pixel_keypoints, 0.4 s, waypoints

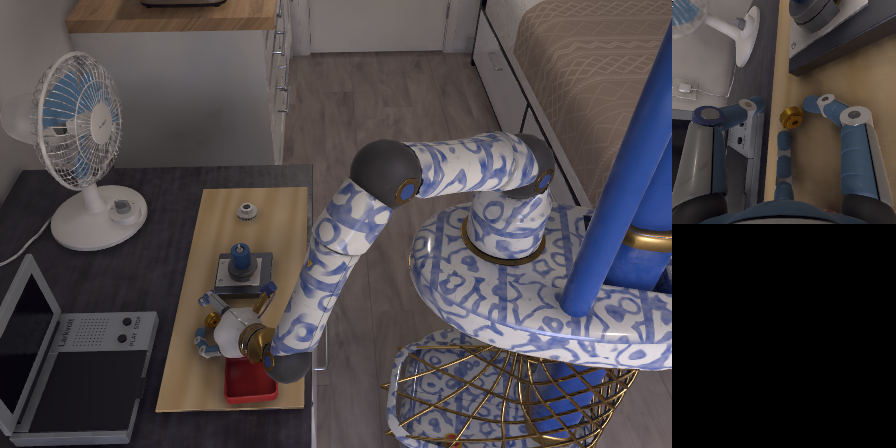R -232 174 1095, -62 -13 77, 30 87 39, 50, tips 0 -33 147, 29 17 147, -29 16 147. Base. Camera 911, -1 -73 -69

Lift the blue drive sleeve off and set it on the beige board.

R394620483364608507387659483t500499500i500500500m500501500 B500500500
